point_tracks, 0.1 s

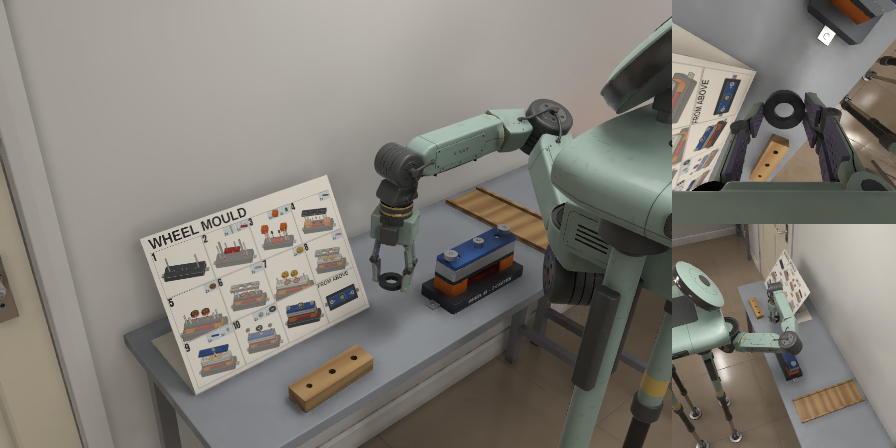R 112 105 1295, -1 86 50, 93 19 -31, 50. Base. Camera 865, 0 -86 -50
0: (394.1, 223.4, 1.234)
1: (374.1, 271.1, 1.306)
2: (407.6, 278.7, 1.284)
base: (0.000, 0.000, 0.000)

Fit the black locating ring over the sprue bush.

0: (416.2, 208.6, 1.255)
1: (398.4, 255.6, 1.329)
2: (426.4, 263.9, 1.302)
